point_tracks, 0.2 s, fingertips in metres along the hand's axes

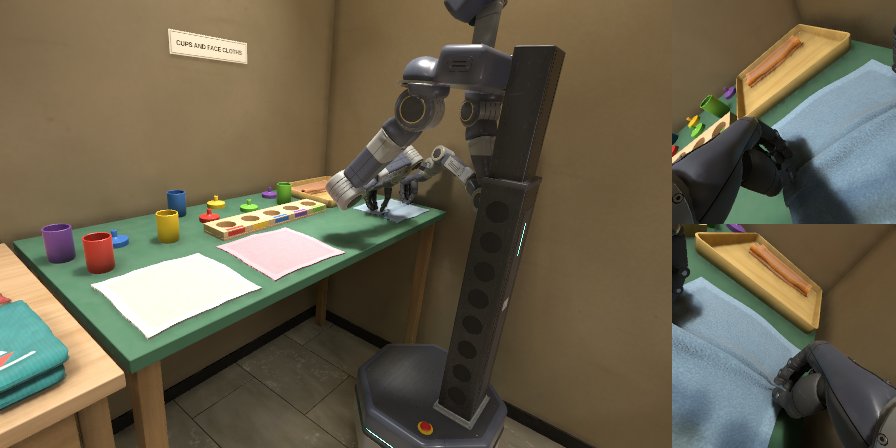R 293 -94 1547, -11 94 31, -77 -28 58, 1, tips 17 37 123, 22 53 126, 4 53 125, -13 49 122, -28 50 109. L 160 -62 1397, -5 93 38, 77 28 -58, 12, tips 15 -33 124, 21 -60 125, 4 -60 125, -12 -57 122, -28 -58 109. Base. Camera 417, 7 -94 -33
0: (410.3, 171.9, 1.510)
1: (407.6, 200.9, 1.541)
2: (403.1, 199.7, 1.553)
3 thumb: (0.017, 0.037, 0.123)
4 index: (0.022, 0.053, 0.126)
5 middle: (0.004, 0.053, 0.125)
6 ring: (-0.013, 0.049, 0.122)
7 little: (-0.028, 0.050, 0.109)
10: (380.6, 175.3, 1.352)
11: (381.2, 207.5, 1.388)
12: (374.0, 205.4, 1.406)
13 thumb: (0.015, -0.033, 0.124)
14 index: (0.021, -0.060, 0.125)
15 middle: (0.004, -0.060, 0.125)
16 ring: (-0.012, -0.057, 0.122)
17 little: (-0.028, -0.058, 0.109)
base: (0.000, 0.000, 0.000)

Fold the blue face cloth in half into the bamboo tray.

0: (410.3, 172.5, 1.511)
1: (407.6, 201.5, 1.542)
2: (403.4, 200.4, 1.553)
3 thumb: (0.016, 0.043, 0.122)
4 index: (0.021, 0.046, 0.124)
5 middle: (0.004, 0.050, 0.125)
6 ring: (-0.013, 0.047, 0.122)
10: (380.7, 174.6, 1.351)
11: (381.9, 207.0, 1.385)
12: (373.3, 204.4, 1.408)
13 thumb: (0.015, -0.030, 0.124)
14 index: (0.021, -0.064, 0.125)
15 middle: (0.004, -0.063, 0.125)
16 ring: (-0.012, -0.063, 0.122)
17 little: (-0.028, -0.065, 0.109)
